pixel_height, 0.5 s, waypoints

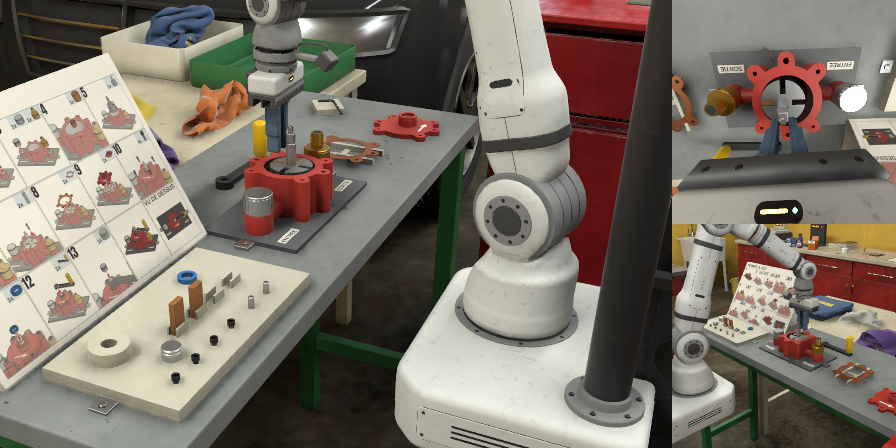R -87 468 1247, -1 100 0, -35 0 -94, 13. Camera 558, 1 44 90, 100 -1 0

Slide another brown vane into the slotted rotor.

R259127145500449499506
